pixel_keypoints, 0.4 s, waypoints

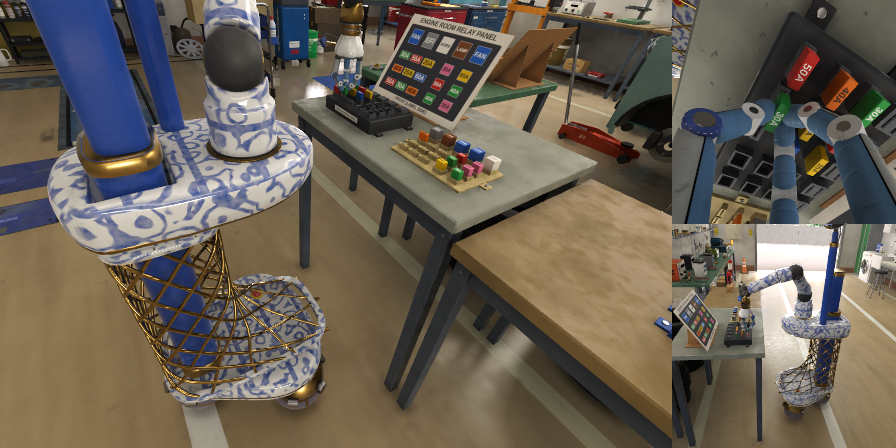R 32 -445 1047, -7 77 64, 85 -29 45, 2, tips 0 -16 146, 5 3 145, -5 3 146. Base. Camera 1254, 7 -77 -63

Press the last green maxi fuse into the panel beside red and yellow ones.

R511242512502304505515301517t500526484i470482471m531482470 B500500500
